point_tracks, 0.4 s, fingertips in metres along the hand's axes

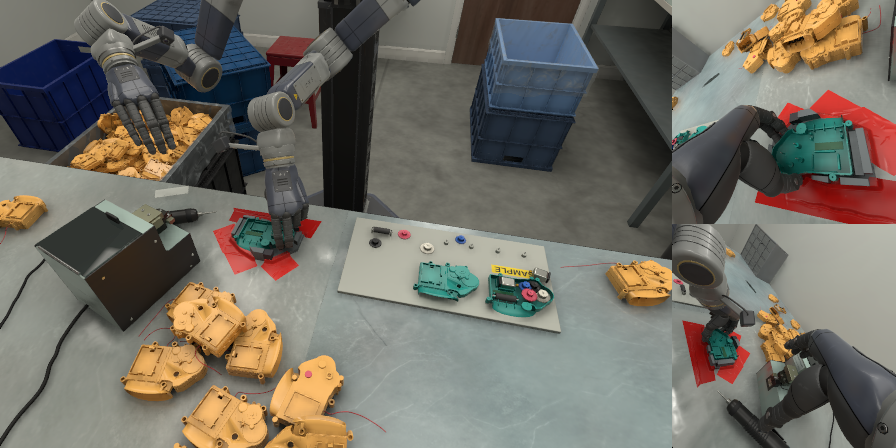R -328 -160 746, 18 87 47, 51 32 -80, 96, tips 15 -12 123, 21 106 124, 4 106 125, -13 107 122, -28 104 102. L -112 16 812, -2 71 71, -24 -69 68, 51, tips 15 -12 124, 23 -81 125, 6 -75 125, -10 -42 56, -22 -42 51. Base. Camera 611, 0 -70 -71
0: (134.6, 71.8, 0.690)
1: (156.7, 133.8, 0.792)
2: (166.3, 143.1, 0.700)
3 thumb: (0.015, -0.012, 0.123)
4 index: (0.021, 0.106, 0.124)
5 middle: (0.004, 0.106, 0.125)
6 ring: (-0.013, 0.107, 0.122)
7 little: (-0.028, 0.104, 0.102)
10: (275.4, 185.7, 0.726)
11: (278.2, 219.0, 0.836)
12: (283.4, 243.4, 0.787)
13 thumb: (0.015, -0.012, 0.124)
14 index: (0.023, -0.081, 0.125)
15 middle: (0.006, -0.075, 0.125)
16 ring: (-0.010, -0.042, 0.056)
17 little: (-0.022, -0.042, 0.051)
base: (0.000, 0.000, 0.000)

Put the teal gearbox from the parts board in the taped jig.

0: (134.5, 72.0, 0.690)
1: (156.7, 134.0, 0.792)
2: (166.3, 143.3, 0.699)
10: (275.4, 185.9, 0.727)
11: (278.0, 218.2, 0.838)
12: (283.6, 244.5, 0.786)
13 thumb: (0.015, -0.008, 0.124)
14 index: (0.023, -0.084, 0.125)
15 middle: (0.007, -0.078, 0.125)
17 little: (-0.022, -0.041, 0.052)
